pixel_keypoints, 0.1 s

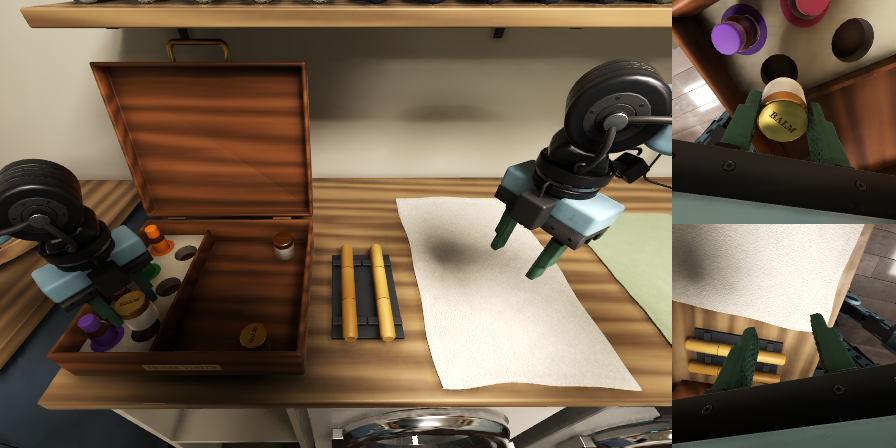R 258 44 406, 0 74 67, 43 61 -67, 50. L -321 128 450, 1 74 67, 60 -54 59, 43. Base. Head 0 42. Camera 502, 0 -74 -67

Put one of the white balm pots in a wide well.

R723440501 L252554537310609524277645537 B500500500 E500500
